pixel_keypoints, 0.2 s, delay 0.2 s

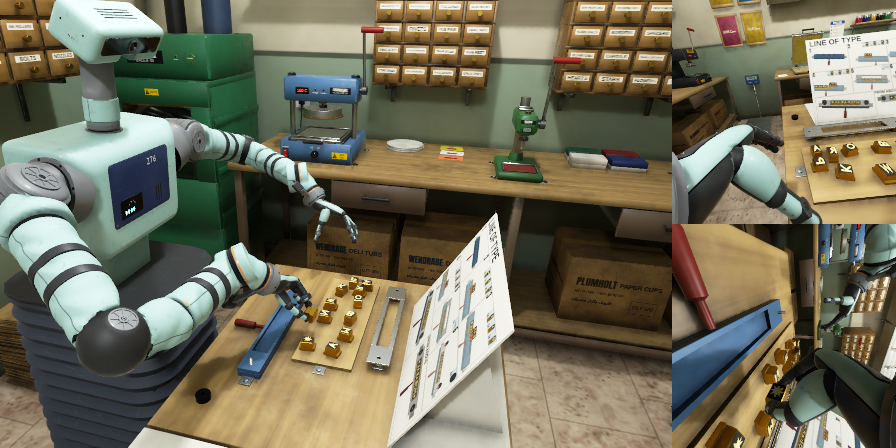R -62 189 990, 59 79 13, 32 -38 87, 9, tips 13 24 104, 14 55 105, 6 36 55. L -2 39 1216, 2 97 -24, -100 1 -6, 81, tips 13 10 103, 18 -89 104, 3 -90 105. Base. Camera 631, 1 -92 -40

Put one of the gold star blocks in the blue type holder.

R453538506463619522469613510t501516495i502484495m500501498 L497456500t500500500i500500500m500500500 B500500500
